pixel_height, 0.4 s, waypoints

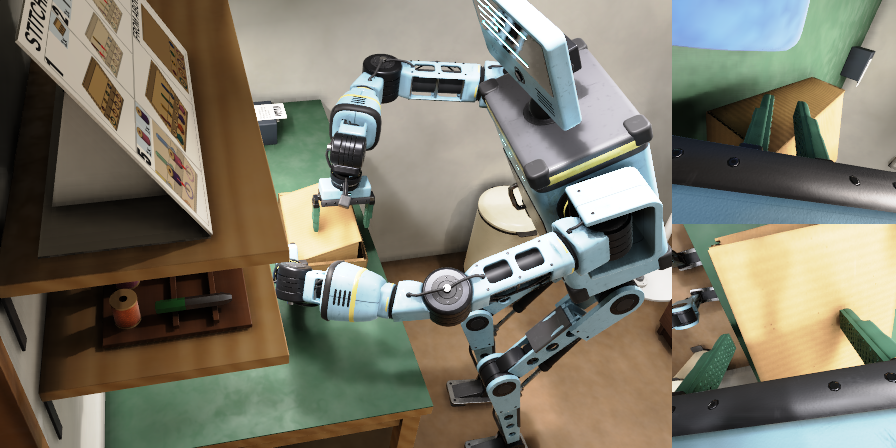R 67 1139 1221, -2 100 -5, -98 -3 -19, 110. L -67 1192 1143, -16 56 81, -11 -83 55, 22. Base. Camera 1255, 3 68 73, 100 -5 0

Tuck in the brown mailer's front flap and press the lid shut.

R340230092499500506499 L281260063 B500500500
